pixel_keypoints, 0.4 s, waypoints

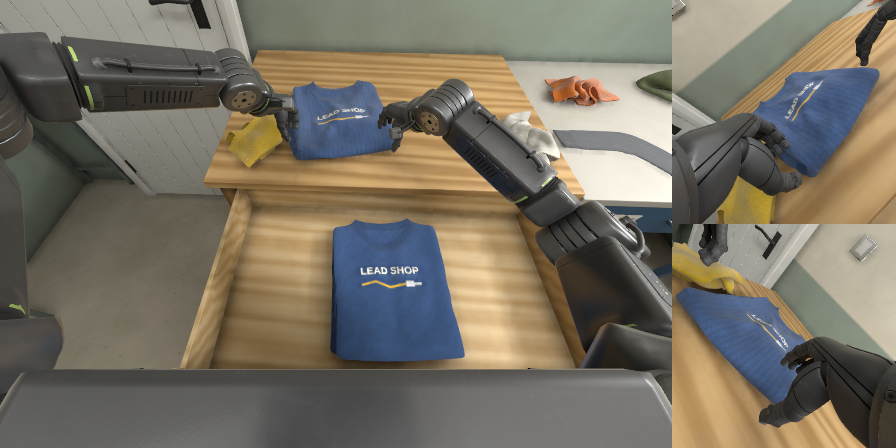R 128 -215 632, -7 36 93, -33 -89 32, 63, tips 13 3 105, 18 77 106, 4 80 105, -10 80 102, -24 81 89. L -106 -219 612, 15 53 84, -21 84 -49, 33, tips 12 -17 104, 17 -62 105, 3 -62 105, -10 -63 102, -23 -64 92. Base. Head 0 57. Camera 639, 0 -54 -84

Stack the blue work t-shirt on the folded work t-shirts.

R563307544554379543544352530t500512500i500486499m500486500r500486500l500489503 L453308532462385542467357537t500502500i500499500m500499500r500499500l500499500 B500500500
